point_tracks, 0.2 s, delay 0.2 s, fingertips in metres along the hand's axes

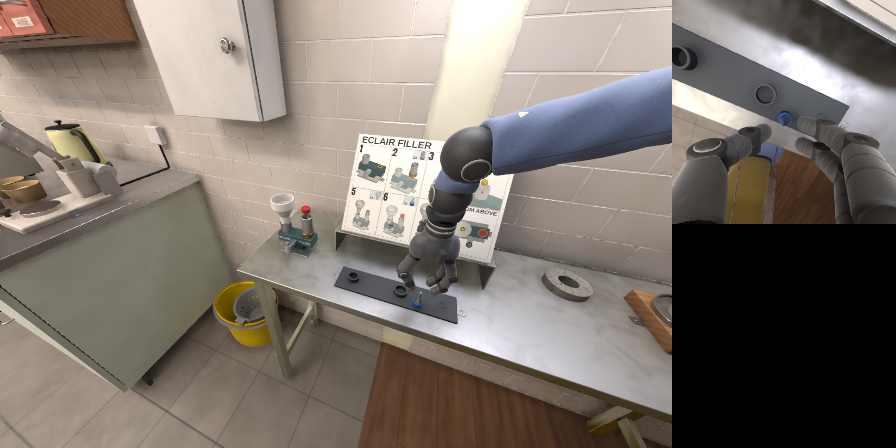R 229 161 604, 1 82 57, 100 1 -2, 32, tips 0 -28 177, 15 27 178, -15 26 178. Camera 562, 0 -82 -57
0: (431.9, 249.4, 0.536)
1: (411.5, 283.6, 0.604)
2: (431.1, 283.8, 0.603)
3 thumb: (0.000, -0.028, 0.177)
4 index: (0.015, 0.027, 0.178)
5 middle: (-0.015, 0.026, 0.178)

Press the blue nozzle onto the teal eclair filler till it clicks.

0: (429.4, 257.6, 0.551)
1: (409.7, 290.1, 0.619)
2: (428.9, 290.3, 0.618)
4 index: (0.015, 0.027, 0.179)
